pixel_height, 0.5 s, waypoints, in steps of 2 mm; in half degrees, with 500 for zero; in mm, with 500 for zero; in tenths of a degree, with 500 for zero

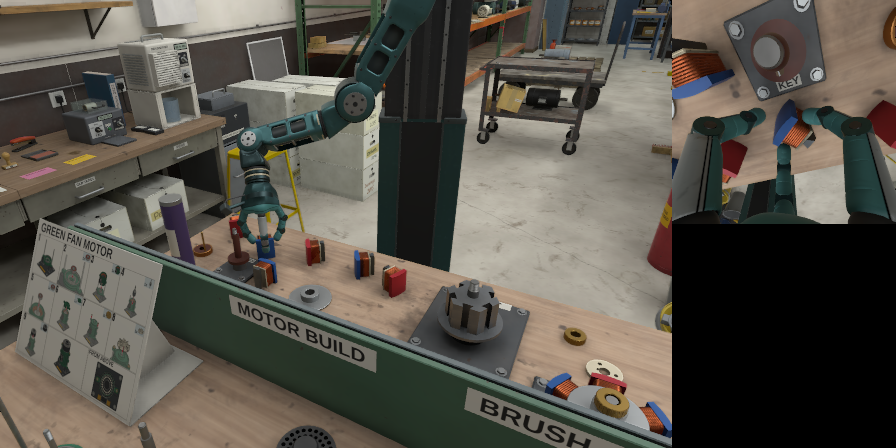R -195 570 982, 1 100 0, -19 0 98, 51, tips 0 -34 152, 29 17 152, -30 17 152. Base. Camera 1383, -1 47 88, 100 3 0

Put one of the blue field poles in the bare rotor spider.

R264242402500500501495t500507500i499499501m502499500 B500500500
